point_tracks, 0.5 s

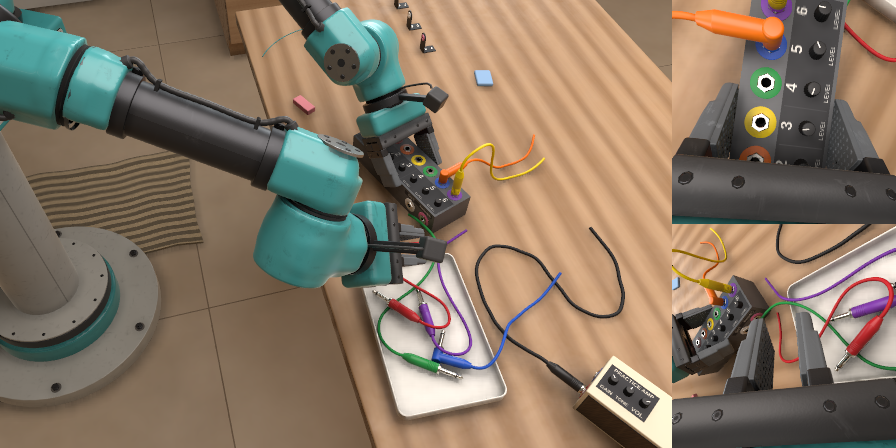R 91 30 790, 68 6 73, 7 99 -15, 22. L 115 -86 967, 37 89 25, -82 44 -36, 70. Camera 749, 3 -61 -79
0: (343.2, 242.8, 0.702)
1: (405.4, 230.1, 0.793)
2: (408.4, 263.3, 0.787)
10: (382.1, 93.6, 0.938)
11: (386.8, 179.3, 0.951)
12: (432.1, 155.3, 0.984)

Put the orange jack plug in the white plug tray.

0: (354.6, 184.4, 0.758)
1: (406.9, 178.3, 0.854)
2: (418.3, 201.3, 0.840)
10: (381.7, 93.5, 0.938)
11: (390.7, 177.1, 0.954)
12: (428.4, 157.0, 0.980)
